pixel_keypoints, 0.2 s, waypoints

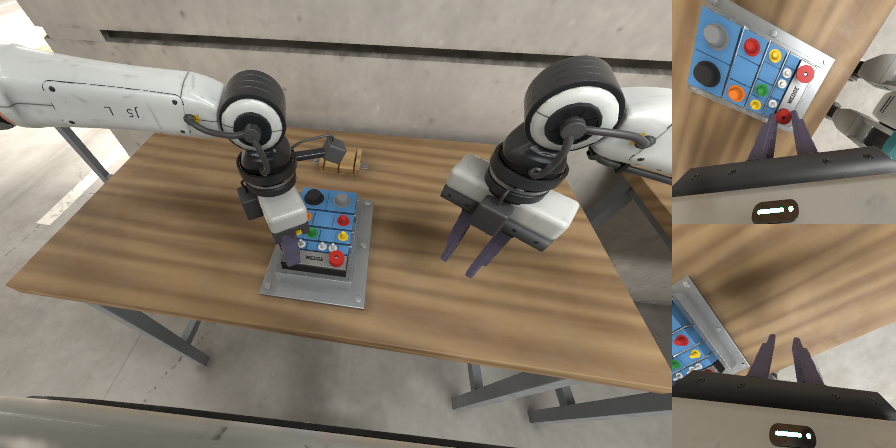R 200 58 437, 0 62 78, 73 53 -42, 32. L -82 47 479, 0 62 78, 43 71 -56, 26. Base. Head 5 52. Camera 491, 0 -62 -78

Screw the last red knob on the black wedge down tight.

R657479500 L441468502452560489453517514 B500500500
